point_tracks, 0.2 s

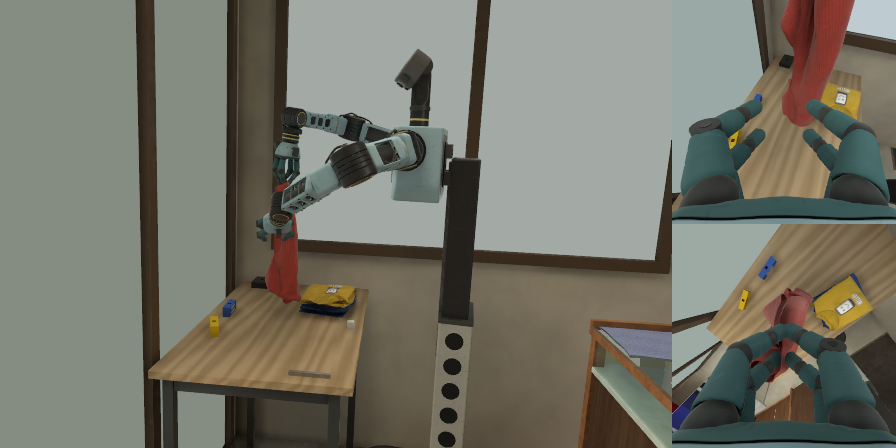R -183 -151 1810, -18 97 17, 76 3 64, 0, tips 18 -2 131, 19 7 133, -19 7 132, -19 -9 133. L -197 29 1650, -21 35 91, 97 -2 23, 45, tips 19 31 131, 19 -30 131, -19 -30 131, -19 30 131. Base. Camera 1450, 4 -99 -16
0: (288.3, 145.6, 1.790)
1: (280.3, 179.5, 1.804)
2: (285.0, 180.0, 1.817)
3: (0.018, -0.002, 0.131)
4: (0.019, 0.007, 0.133)
5: (-0.019, 0.007, 0.132)
6: (-0.019, -0.009, 0.133)
10: (277.2, 218.5, 1.541)
11: (283.2, 231.9, 1.658)
12: (262.8, 232.4, 1.643)
13: (0.019, 0.031, 0.131)
14: (0.019, -0.030, 0.131)
15: (-0.019, -0.030, 0.131)
16: (-0.019, 0.030, 0.131)
base: (0.000, 0.000, 0.000)

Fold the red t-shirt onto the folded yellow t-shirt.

0: (288.4, 145.8, 1.789)
1: (280.4, 179.8, 1.803)
2: (284.9, 180.2, 1.817)
3: (0.018, 0.024, 0.113)
4: (0.019, -0.033, 0.101)
5: (-0.019, -0.031, 0.102)
6: (-0.019, 0.033, 0.101)
10: (276.4, 219.2, 1.543)
11: (282.9, 231.6, 1.661)
12: (262.4, 231.4, 1.647)
14: (0.019, -0.031, 0.131)
16: (-0.019, 0.031, 0.131)
